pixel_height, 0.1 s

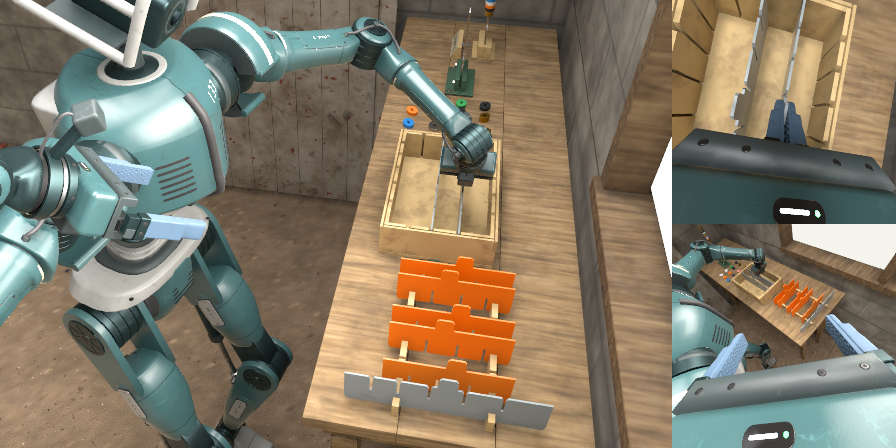R -188 490 576, 64 58 50, 62 -1 -78, 110. L 286 944 1188, 10 84 54, 98 0 -19, 3. Base. Camera 1031, 0 67 74, 100 0 0

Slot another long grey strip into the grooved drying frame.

R165200541 L463178086500500501523 B500500500
